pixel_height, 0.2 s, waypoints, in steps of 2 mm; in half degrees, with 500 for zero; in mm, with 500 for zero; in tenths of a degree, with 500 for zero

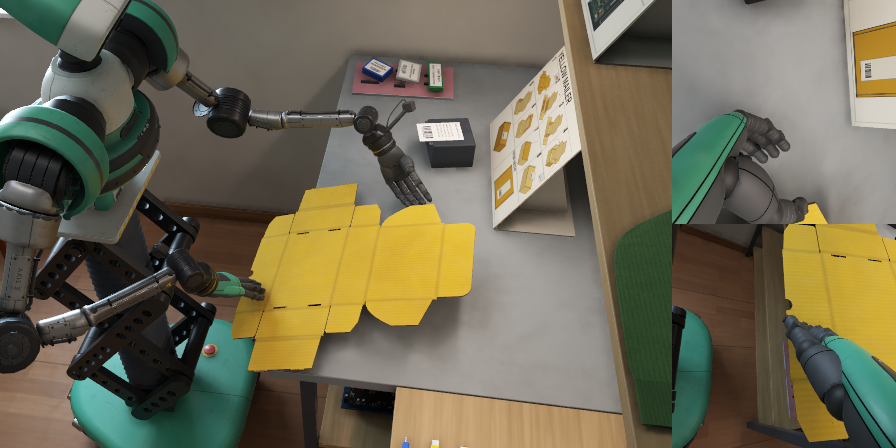R -264 1217 984, -12 99 -12, 64 17 75, 29, tips 55 104 75, 27 141 100, 5 154 101, -17 145 97, -39 121 88. L 200 1121 1259, 52 31 -79, -22 -85 -48, 54, tips 15 -12 124, 21 -81 126, 4 -82 125, -12 -82 122, -28 -84 109. Base. Camera 2000, -1 70 72, 100 1 0

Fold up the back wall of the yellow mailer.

R219312390499500500499t501499500i500502496m500499501r499500500l500502497 L422196439497500501501t500499500i500501500m500500500r500501500l500501500 B500500500
